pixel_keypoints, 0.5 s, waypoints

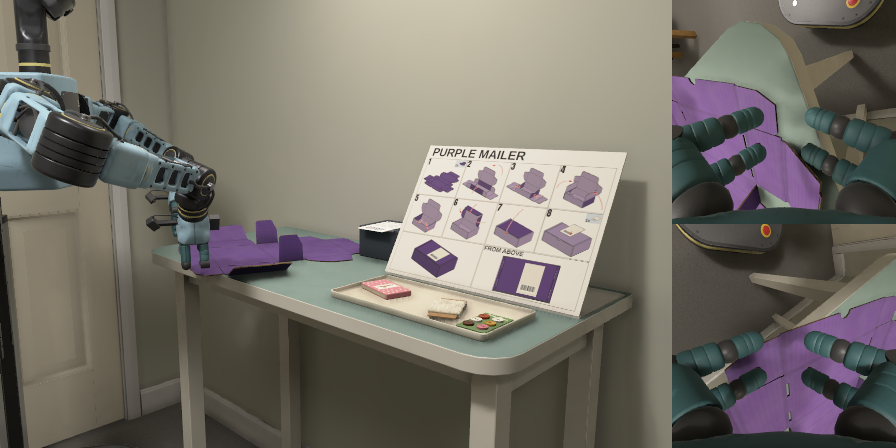R -308 80 1298, -15 76 63, -26 -65 71, 30, tips 19 -23 109, 19 23 109, -19 23 109, -19 -23 109. L -400 31 1585, 16 93 -34, -26 37 89, 30, tips 19 23 109, 19 -23 109, -19 -23 109, -19 23 109. Base. Camera 1126, 0 -98 -17

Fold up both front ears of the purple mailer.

R368500477368578476364550479t500500500i500500500m500500500r500499501 L343461476346530479349518474t500500501i500500500m500500500r500500500 B500500500
